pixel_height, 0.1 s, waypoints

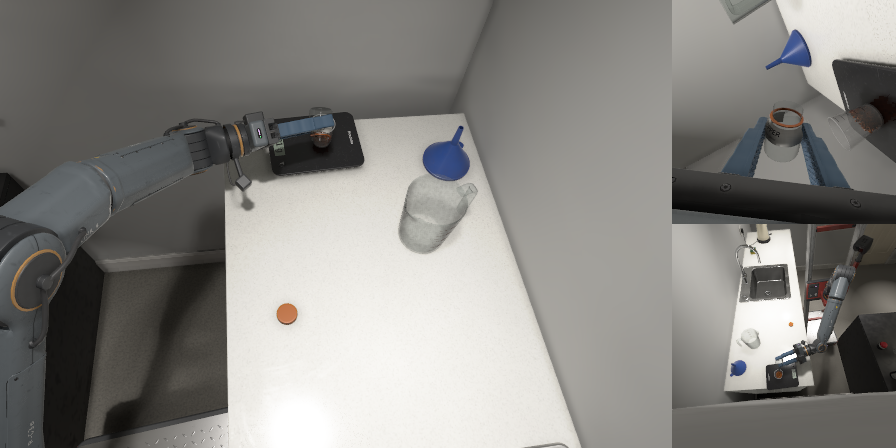R 15 718 638, 91 12 40, -32 80 50, 47. Camera 868, 5 87 48, 100 -6 0

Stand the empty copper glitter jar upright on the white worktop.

R317144140423490473497
